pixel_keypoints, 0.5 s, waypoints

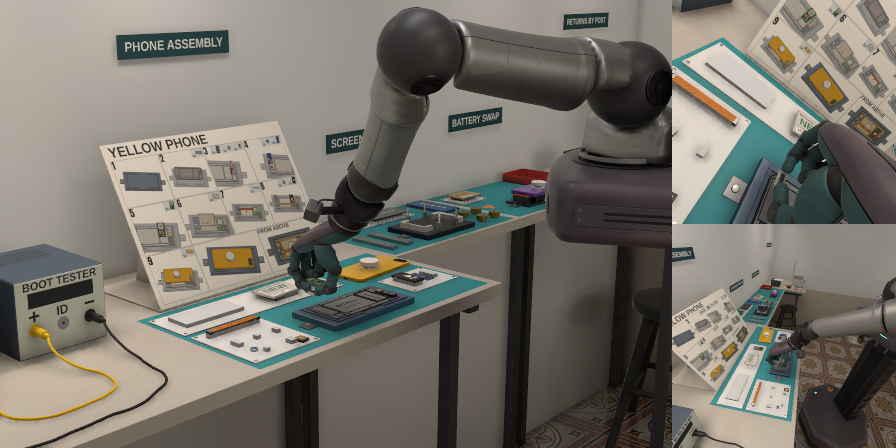R -36 115 1571, 1 97 24, -72 -16 67, 5, tips 18 32 107, 18 60 108, 6 44 67, -10 42 59, -22 41 53. Camera 525, 0 -97 -24

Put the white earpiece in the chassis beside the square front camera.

R529483560534586561525582558t500502498i501496498m500500500r501500501l500500500
